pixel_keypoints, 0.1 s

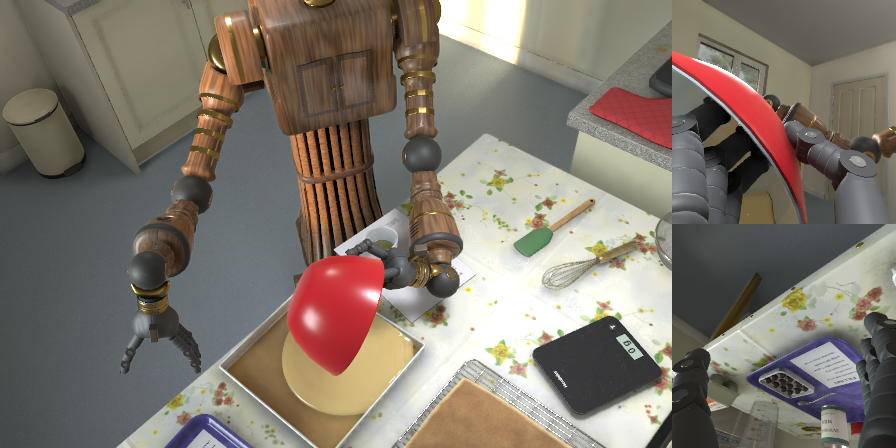R -370 294 1370, -2 88 48, 98 -6 17, 126, tips 0 -75 145, 23 74 147, 0 74 147, -23 74 147. L 35 68 1348, -87 -25 -42, -9 -77 64, 1, tips 0 8 142, 23 -34 147, 0 -11 144, -23 0 143. Camera 1301, -10 -66 -75

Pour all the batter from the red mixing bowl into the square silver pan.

R320637500 L563567500515542498516550501t500479486i500513498m500510495r500508496
